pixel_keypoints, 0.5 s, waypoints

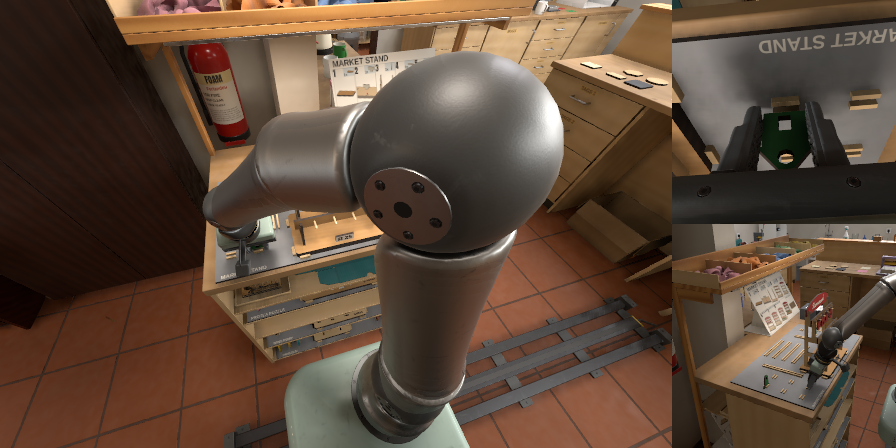R -198 56 618, -9 37 92, -96 21 -18, 33. Base. Camera 550, 0 -64 -76

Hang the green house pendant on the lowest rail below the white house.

R436494388449528398439531407 B500500500
